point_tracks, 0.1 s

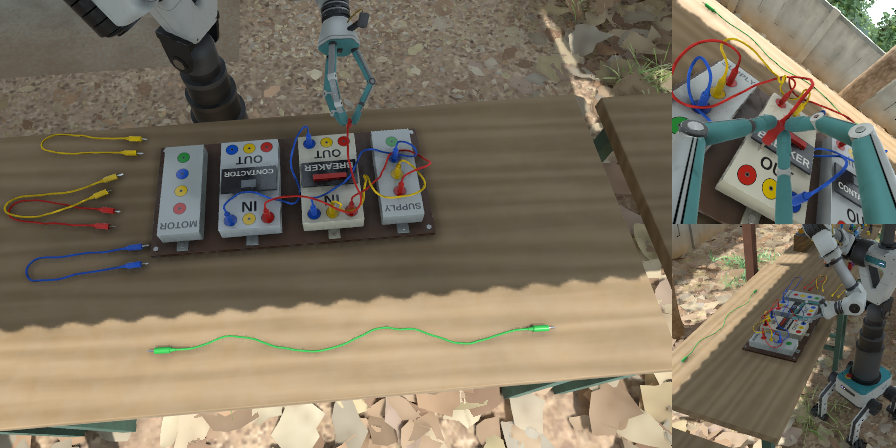R 20 -210 925, 10 99 -6, -99 9 -13, 7, tips 0 -15 199, 7 3 198, -6 3 198. Base. Camera 876, -2 -44 -90
0: (339.3, 60.7, 0.932)
1: (351.8, 118.2, 0.927)
2: (338.5, 119.1, 0.924)
3: (0.000, -0.015, 0.199)
4: (0.007, 0.003, 0.198)
5: (-0.006, 0.003, 0.198)
base: (0.000, 0.000, 0.000)

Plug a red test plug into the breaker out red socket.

0: (337.1, 72.3, 0.973)
1: (347.6, 127.2, 0.964)
2: (338.3, 127.6, 0.960)
3: (0.000, -0.002, 0.195)
4: (0.006, -0.004, 0.196)
5: (-0.006, -0.004, 0.196)
